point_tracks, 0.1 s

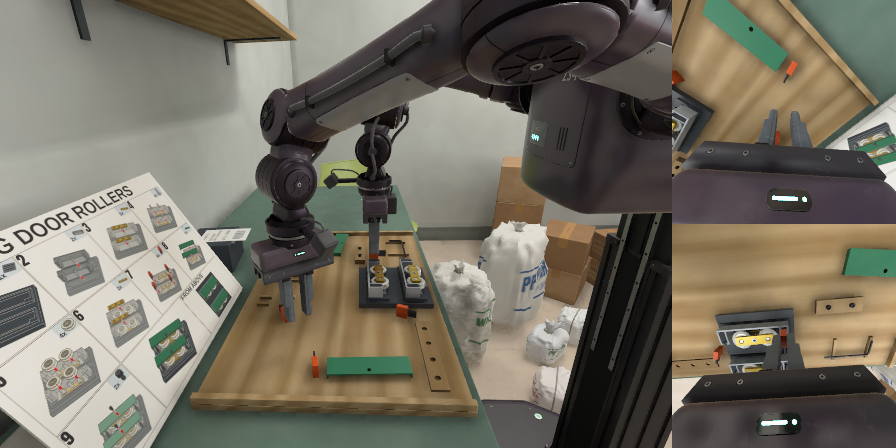R 81 47 739, 4 93 36, 6 -37 93, 8. L -59 133 540, 4 93 37, -85 22 -47, 18. Base. Camera 1221, -4 -93 -36
0: (373.0, 191.2, 0.695)
1: (373.3, 248.0, 0.726)
2: (372.7, 242.4, 0.752)
10: (290.7, 238.1, 0.496)
11: (285.8, 312.4, 0.531)
12: (308.1, 304.2, 0.549)
base: (0.000, 0.000, 0.000)

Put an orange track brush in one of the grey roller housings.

0: (373.1, 191.9, 0.696)
1: (373.3, 247.9, 0.730)
2: (372.9, 243.8, 0.749)
10: (290.7, 238.0, 0.496)
11: (285.9, 312.3, 0.531)
12: (308.2, 304.1, 0.549)
